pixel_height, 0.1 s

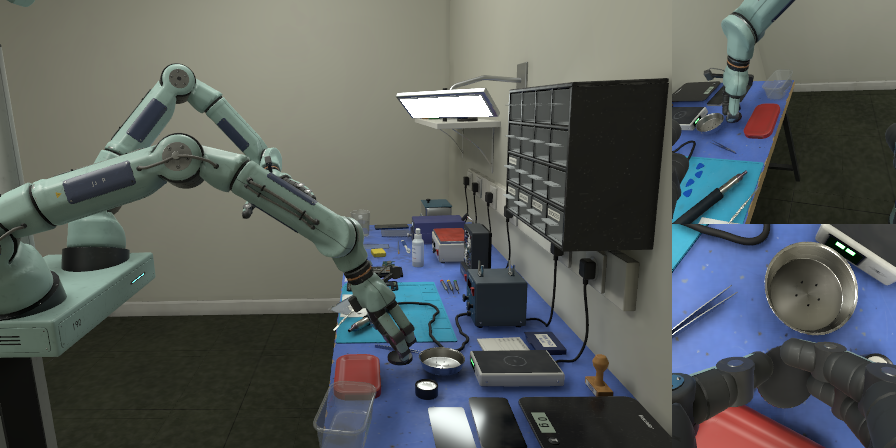R 119 509 1061, 44 90 3, 38 -16 -91, 16, tips 0 -20 175, 15 7 172, -15 30 180. L -166 260 1423, 21 36 -91, -98 11 -18, 152, tips 0 92 177, 15 -91 178, -15 -91 178. Camera 572, -1 22 98, 100 4 0

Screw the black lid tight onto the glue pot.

R401349071493489499485t500517492i500499500m500476491 L279206312
